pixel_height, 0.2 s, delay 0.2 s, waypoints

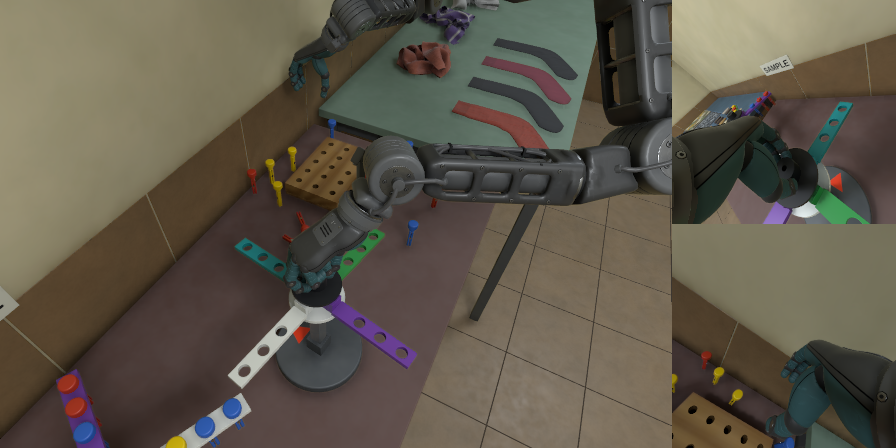R -56 549 962, 0 100 0, -88 0 48, 60, tips 15 9 124, 21 84 125, 4 84 125, -12 85 122. L -21 546 386, 1 100 0, 91 -1 42, 26, tips 16 -27 124, 24 -68 125, 6 -68 125, -10 -43 56. Base. Camera 797, 1 74 67, 100 -2 0

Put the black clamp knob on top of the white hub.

R309088248t501500500i500500500m500501499r500500500 L316276251500551500485t501484496i499509498m500508497r500501501 B500500500
